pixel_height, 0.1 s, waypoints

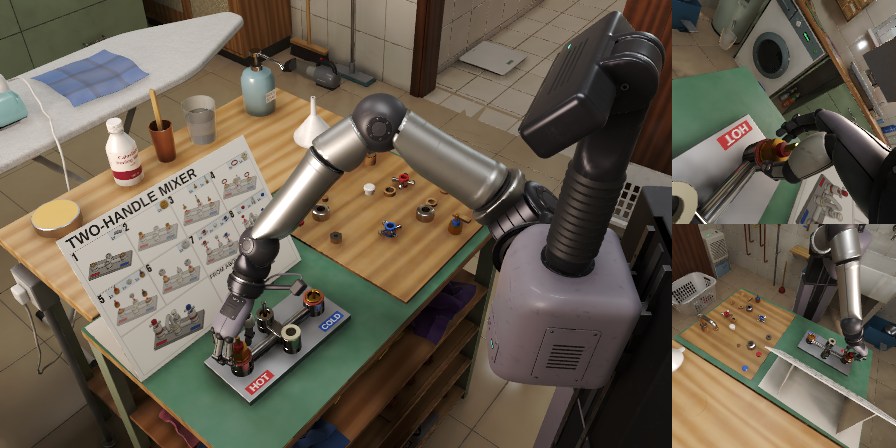R -181 928 693, 0 100 0, -56 0 -83, 37, tips 13 14 104, 20 64 105, 5 64 106, -8 34 55. Base. Camera 1000, -1 67 74, 100 1 0

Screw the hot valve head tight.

R239349072500424499499t500500500i500499500m501498499r500500499 B500500500
